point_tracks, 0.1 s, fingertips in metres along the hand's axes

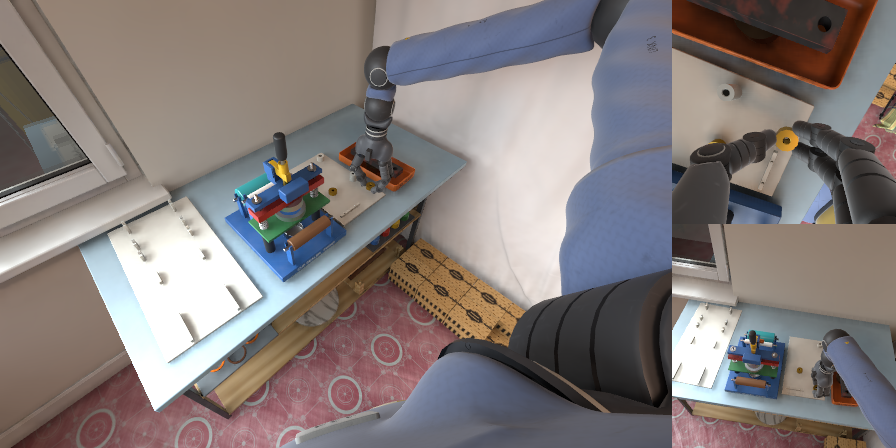R 110 -132 965, -1 65 76, 88 36 -30, 18, tips 0 -20 176, 15 20 178, -15 21 178. Base. Camera 715, 0 -65 -76
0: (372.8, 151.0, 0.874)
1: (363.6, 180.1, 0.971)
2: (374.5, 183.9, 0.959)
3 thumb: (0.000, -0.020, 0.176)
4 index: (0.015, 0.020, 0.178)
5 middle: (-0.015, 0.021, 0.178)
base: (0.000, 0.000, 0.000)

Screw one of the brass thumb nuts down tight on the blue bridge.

0: (368.6, 140.1, 0.833)
1: (361.6, 172.3, 0.928)
2: (368.5, 174.7, 0.921)
3 thumb: (0.000, -0.009, 0.172)
4 index: (0.015, 0.012, 0.175)
5 middle: (-0.015, 0.011, 0.175)
